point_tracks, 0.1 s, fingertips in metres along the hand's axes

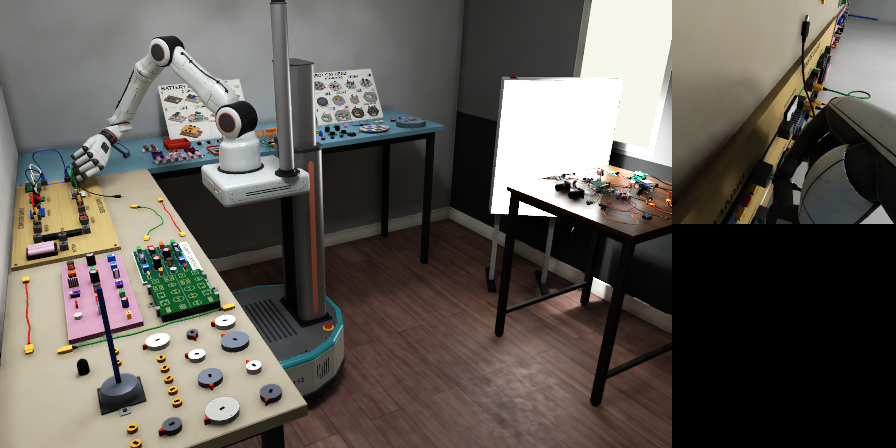R -995 -173 2045, -78 61 -16, 47 40 -78, 0, tips 24 53 155, 26 77 157, 9 64 89, -15 61 79, -32 59 72. Base. Camera 1516, -2 -92 -39
0: (97.7, 158.3, 2.064)
1: (70.4, 176.1, 2.053)
2: (70.9, 177.9, 2.037)
3 thumb: (0.024, 0.053, 0.155)
4 index: (0.026, 0.077, 0.157)
5 middle: (0.009, 0.064, 0.089)
6 ring: (-0.015, 0.061, 0.079)
7 little: (-0.032, 0.059, 0.072)
base: (0.000, 0.000, 0.000)

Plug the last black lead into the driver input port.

0: (98.6, 158.7, 2.067)
1: (71.4, 176.6, 2.055)
2: (71.9, 178.4, 2.039)
3 thumb: (0.028, 0.070, 0.145)
4 index: (0.030, 0.060, 0.146)
6 ring: (-0.015, 0.062, 0.078)
7 little: (-0.031, 0.059, 0.072)
